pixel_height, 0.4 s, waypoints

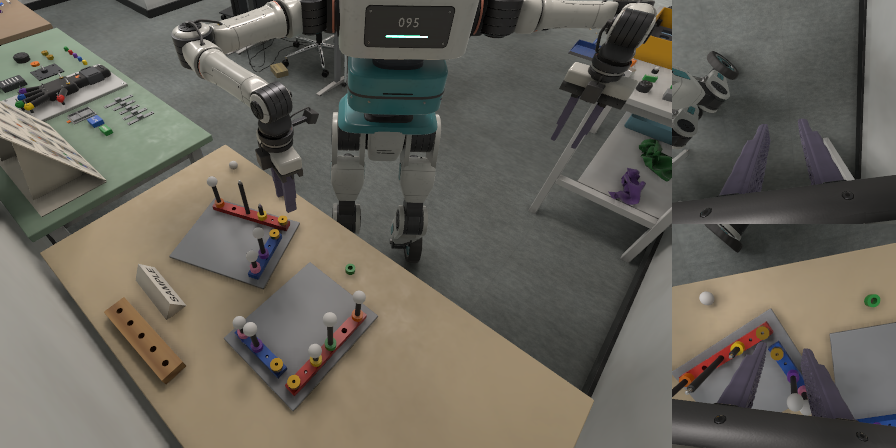R -117 647 608, 0 100 1, 49 1 -87, 45. L 565 576 746, 0 100 0, 78 0 -63, 37. Base. Camera 804, 0 77 63, 100 0 0

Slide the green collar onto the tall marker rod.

R332239093499504500500 L565137227500500500500 B500500500
